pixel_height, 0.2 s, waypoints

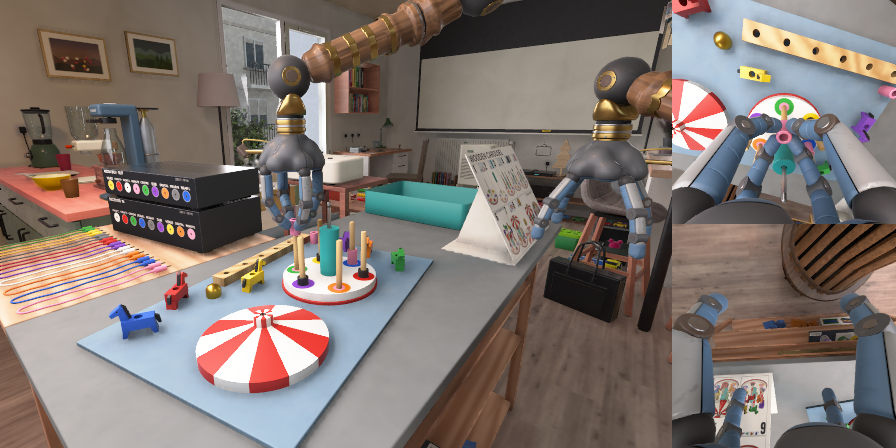R 517 215 682, 0 100 0, -100 0 -3, 195, tips 0 -110 179, 109 0 179, 0 109 179, -109 0 179. L -90 203 725, 0 100 0, -51 0 86, 17, tips 0 17 179, 17 0 179, 0 -19 179, -19 0 179. Base. Camera 346, 0 28 96, 100 0 0

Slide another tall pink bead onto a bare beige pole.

R590230130 L294232115500500500485t500491495i485498492m501515492r514501493 B500500500
